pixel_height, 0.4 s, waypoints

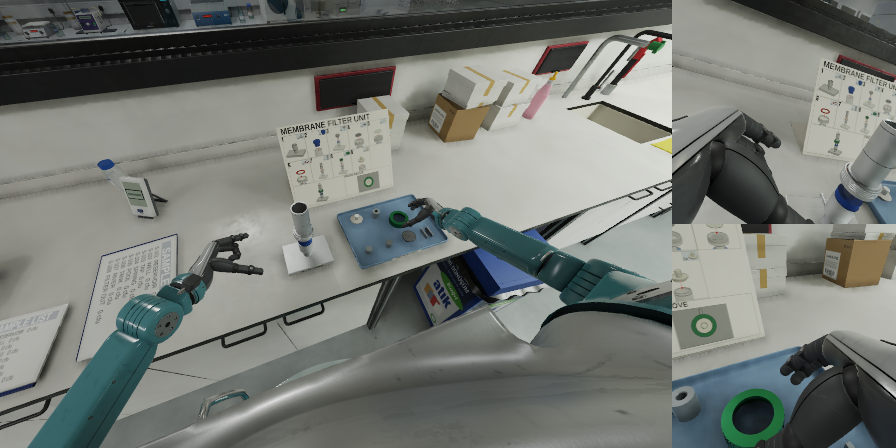R 258 600 517, -58 77 27, 42 0 91, 81, tips 15 -1 125, 21 95 126, 4 95 125. L -212 479 290, 75 50 44, 50 0 -86, 72, tips 15 12 123, 16 -106 124, 6 -44 74. Base. Camera 653, 0 78 62, 100 0 0

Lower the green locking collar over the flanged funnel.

R399217024500500500501t500499500i500500500m500500500 L250251173500500500499t500500500i500500500m500500500
